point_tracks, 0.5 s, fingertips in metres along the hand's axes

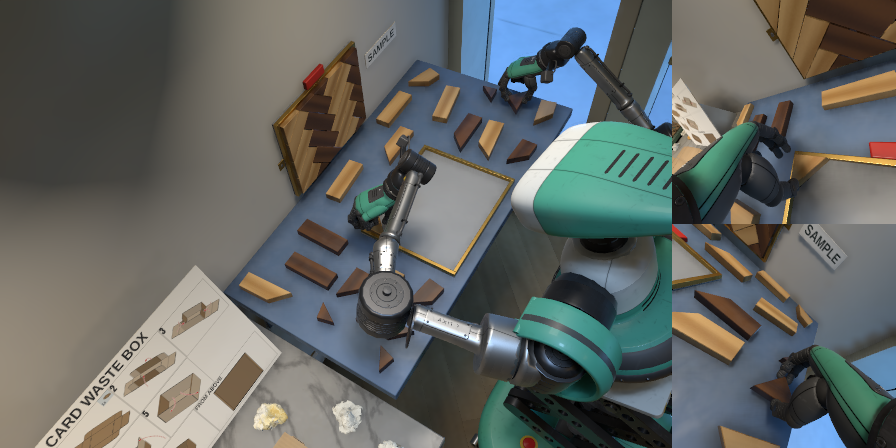R 486 -341 1586, 14 57 81, -86 -34 39, 29, tips 15 25 124, 24 70 125, 6 69 125, -10 40 61, -21 40 55. L 89 -7 1394, 13 58 81, 99 -11 -9, 38, tips 15 -20 124, 24 -74 125, 6 -74 125, -10 -41 61, -22 -41 55. Base. Camera 1990, -14 -57 -81
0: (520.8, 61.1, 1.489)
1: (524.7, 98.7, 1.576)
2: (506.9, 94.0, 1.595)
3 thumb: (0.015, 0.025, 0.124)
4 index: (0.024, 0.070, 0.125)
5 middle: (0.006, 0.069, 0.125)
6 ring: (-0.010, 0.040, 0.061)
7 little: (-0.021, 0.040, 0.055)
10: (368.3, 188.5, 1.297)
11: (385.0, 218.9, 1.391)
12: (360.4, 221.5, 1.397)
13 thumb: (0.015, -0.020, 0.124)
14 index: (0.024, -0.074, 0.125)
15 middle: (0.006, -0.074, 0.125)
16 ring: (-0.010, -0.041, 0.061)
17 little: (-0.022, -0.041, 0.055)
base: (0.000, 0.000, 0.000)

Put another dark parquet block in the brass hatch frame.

0: (504.4, 61.2, 1.450)
1: (506.1, 99.8, 1.539)
2: (494.3, 95.0, 1.555)
3 thumb: (0.016, 0.039, 0.121)
4 index: (0.022, 0.062, 0.123)
5 middle: (0.006, 0.061, 0.122)
6 ring: (-0.010, 0.041, 0.058)
7 little: (-0.021, 0.040, 0.053)
10: (369.9, 212.1, 1.252)
11: (385.4, 248.8, 1.336)
12: (364.1, 237.3, 1.362)
14 index: (0.023, -0.074, 0.125)
16 ring: (-0.010, -0.041, 0.065)
17 little: (-0.022, -0.039, 0.060)
